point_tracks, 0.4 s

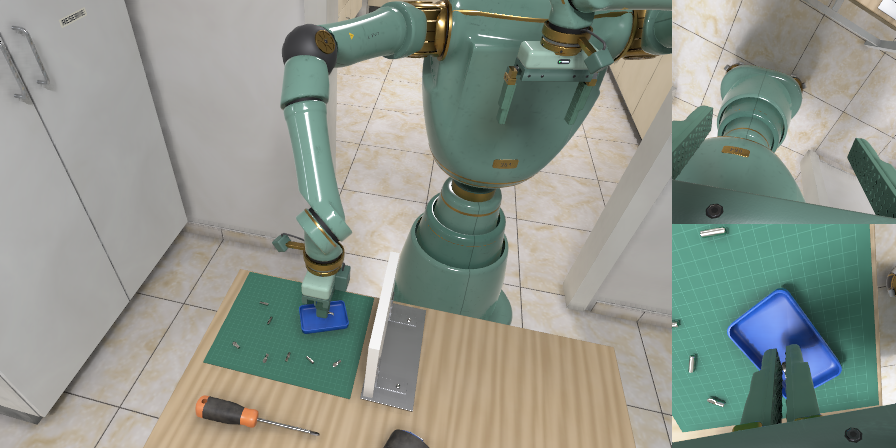R -24 160 855, -2 76 65, 24 -63 74, 6. L 347 -187 784, -1 73 68, -100 0 -2, 110. Camera 1559, 1 -73 -68
0: (322.7, 263.0, 0.777)
1: (320.5, 312.8, 0.845)
2: (324.1, 302.5, 0.864)
10: (560.2, 45.6, 0.701)
11: (498.3, 114.5, 0.783)
12: (572.9, 115.0, 0.785)

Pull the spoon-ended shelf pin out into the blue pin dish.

0: (323.1, 268.1, 0.787)
1: (321.2, 315.8, 0.858)
2: (324.0, 307.7, 0.873)
10: (560.3, 45.6, 0.701)
11: (498.4, 114.6, 0.782)
12: (573.0, 115.0, 0.785)
